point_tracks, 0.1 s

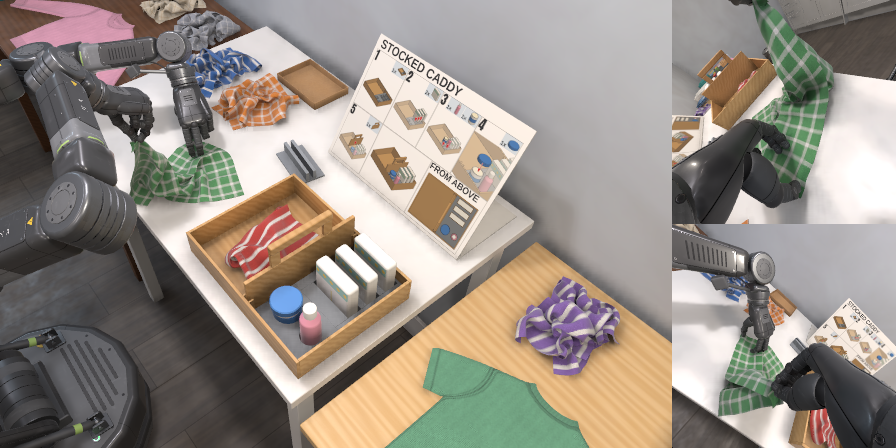R -396 -178 1157, 0 66 76, 72 -52 46, 0, tips 15 42 124, 24 45 124, 6 48 126, -10 43 56, -22 42 51. L -343 -194 1401, 0 67 75, -36 -70 62, 49, tips 15 -15 124, 24 -79 126, 6 -79 126, -10 -40 66, -21 -39 59. Base. Camera 1805, 1 -65 -76
0: (118.7, 82.8, 1.066)
1: (131.1, 135.7, 1.152)
2: (139.9, 131.1, 1.162)
3: (0.015, 0.042, 0.124)
4: (0.024, 0.045, 0.124)
5: (0.006, 0.048, 0.126)
6: (-0.010, 0.043, 0.056)
7: (-0.022, 0.042, 0.051)
10: (182.4, 101.1, 1.311)
11: (189.2, 133.6, 1.422)
12: (195.2, 151.1, 1.379)
13: (0.015, -0.015, 0.124)
14: (0.024, -0.079, 0.126)
15: (0.006, -0.079, 0.126)
16: (-0.010, -0.040, 0.066)
17: (-0.021, -0.039, 0.059)
base: (0.000, 0.000, 0.000)

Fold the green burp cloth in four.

0: (118.7, 82.7, 1.067)
1: (131.0, 135.7, 1.152)
2: (139.9, 131.1, 1.162)
3: (0.020, 0.079, 0.103)
4: (0.018, 0.033, 0.118)
5: (0.003, 0.029, 0.113)
6: (-0.010, 0.044, 0.055)
7: (-0.021, 0.041, 0.052)
10: (182.7, 102.5, 1.314)
11: (189.5, 134.7, 1.425)
12: (195.5, 152.3, 1.382)
15: (0.006, -0.079, 0.125)
